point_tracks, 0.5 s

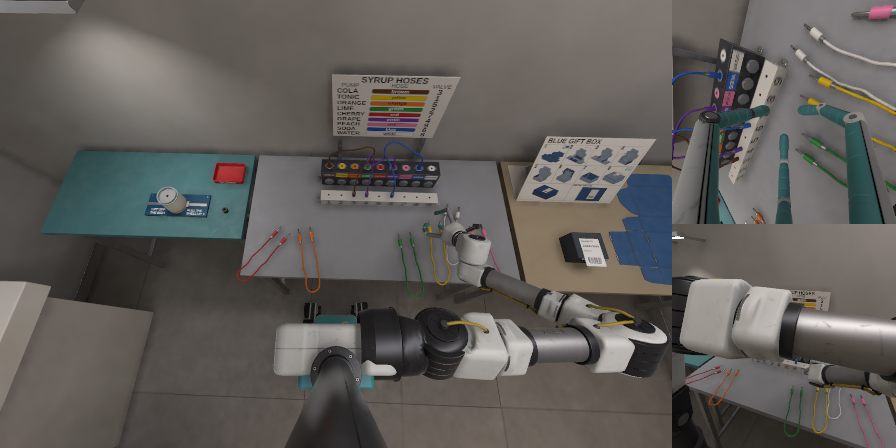R 390 -9 1121, -7 -28 96, -14 95 27, 50, tips 0 -32 200, 27 15 199, -27 16 200. Base. Head 0 68. Camera 1169, -1 -37 -93
0: (447.2, 230.1, 1.006)
1: (435.6, 212.3, 1.112)
2: (431.4, 229.2, 1.131)
3: (0.000, -0.032, 0.200)
4: (0.027, 0.015, 0.199)
5: (-0.027, 0.016, 0.200)
base: (0.000, 0.000, 0.000)
head: (0.001, 1.186)

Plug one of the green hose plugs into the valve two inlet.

0: (418.5, 255.8, 1.064)
1: (409.6, 231.4, 1.151)
2: (408.2, 245.7, 1.185)
